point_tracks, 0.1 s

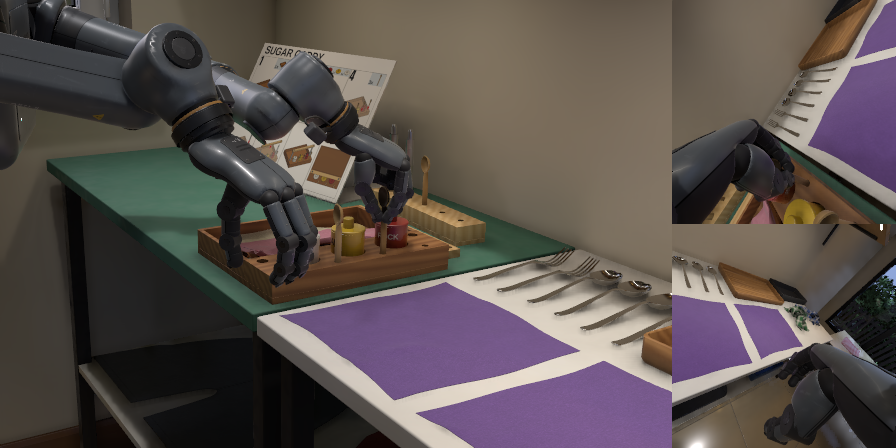R -75 37 944, -1 96 28, 88 15 -45, 55, tips 16 11 124, 27 82 125, 6 83 125, -16 83 121. L 68 -16 1315, 3 91 42, -99 8 -10, 0, tips 17 -40 123, 24 -52 124, 6 -55 124, -14 -43 56. Base. Camera 1264, 2 -96 -29
0: (262.4, 145.6, 0.910)
1: (233.5, 253.0, 0.961)
2: (294.4, 264.9, 0.927)
3: (0.016, 0.011, 0.124)
4: (0.027, 0.082, 0.125)
5: (0.006, 0.083, 0.125)
6: (-0.016, 0.083, 0.121)
10: (381.1, 133.2, 1.265)
11: (374.9, 212.3, 1.314)
12: (388.5, 211.2, 1.316)
13: (0.017, -0.040, 0.123)
14: (0.024, -0.052, 0.124)
15: (0.006, -0.055, 0.124)
16: (-0.014, -0.043, 0.056)
base: (0.000, 0.000, 0.000)

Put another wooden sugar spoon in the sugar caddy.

0: (262.4, 145.4, 0.910)
1: (233.3, 252.8, 0.961)
2: (294.6, 264.8, 0.927)
4: (0.026, 0.083, 0.125)
6: (-0.015, 0.083, 0.121)
10: (381.2, 137.0, 1.266)
11: (375.0, 215.9, 1.315)
12: (388.6, 214.8, 1.317)
13: (0.017, -0.049, 0.120)
14: (0.024, -0.051, 0.124)
15: (0.006, -0.048, 0.120)
16: (-0.013, -0.043, 0.056)
